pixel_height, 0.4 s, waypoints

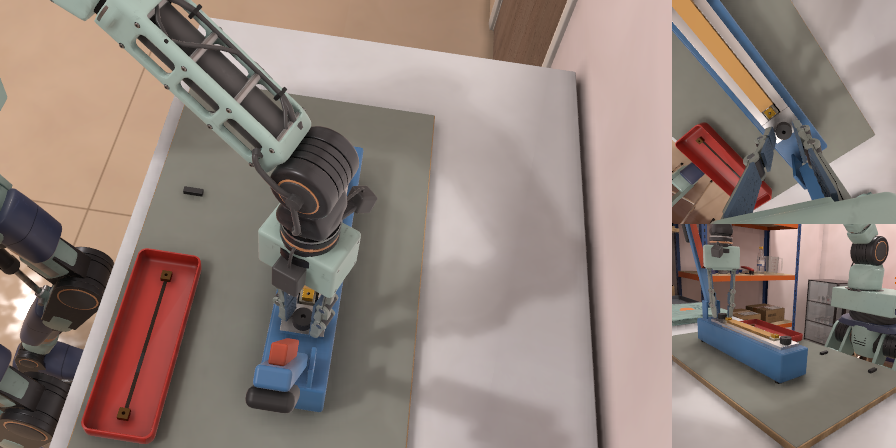R 21 861 466, 0 100 0, 86 0 -50, 32. Base. Camera 988, 6 82 57, 100 -7 0

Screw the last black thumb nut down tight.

R302310131500397500500 B500500500
